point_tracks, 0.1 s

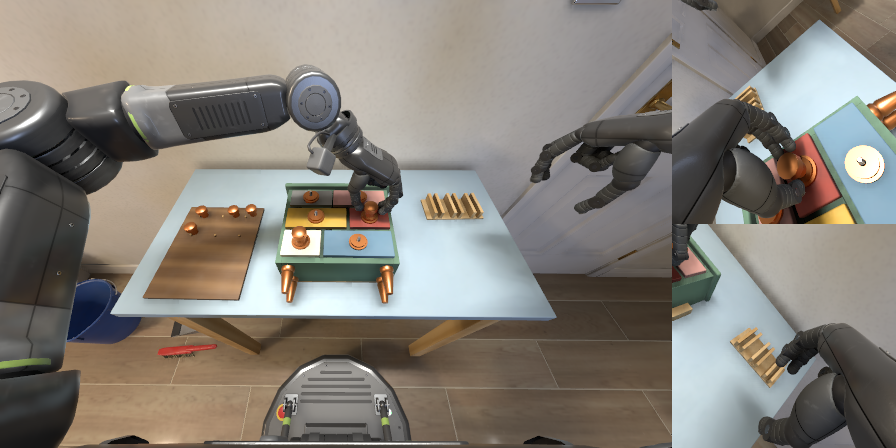R 344 -54 339, 0 60 80, -33 -75 57, 55, tips 15 12 125, 24 81 125, 6 82 125, -10 40 66, -22 39 59. L 70 -36 444, 0 60 80, -100 -3 1, 30, tips 15 -24 125, 24 -69 125, 7 -69 125, -10 -41 59, -22 -41 54. Base. Head 0 46. Camera 469, 0 -60 -80
0: (650.3, 106.9, 0.244)
1: (585.6, 204.8, 0.318)
2: (540.7, 172.2, 0.361)
3: (0.015, 0.012, 0.125)
4: (0.024, 0.081, 0.125)
5: (0.006, 0.082, 0.125)
6: (-0.010, 0.040, 0.066)
7: (-0.022, 0.039, 0.059)
10: (380.4, 153.1, 0.348)
11: (357.8, 204.3, 0.444)
12: (382.8, 204.9, 0.444)
13: (0.015, -0.024, 0.125)
14: (0.024, -0.069, 0.125)
15: (0.007, -0.069, 0.125)
16: (-0.010, -0.041, 0.059)
17: (-0.022, -0.041, 0.054)
base: (0.000, 0.000, 0.000)
head: (0.001, 0.800)

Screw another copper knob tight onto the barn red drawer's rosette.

0: (649.8, 107.2, 0.244)
1: (585.4, 205.0, 0.318)
2: (540.5, 172.3, 0.361)
3: (0.015, 0.011, 0.125)
7: (-0.021, 0.039, 0.059)
10: (379.8, 153.1, 0.348)
11: (358.8, 207.9, 0.439)
12: (381.6, 201.6, 0.449)
13: (0.015, -0.025, 0.125)
14: (0.024, -0.068, 0.125)
16: (-0.010, -0.041, 0.064)
17: (-0.021, -0.039, 0.057)
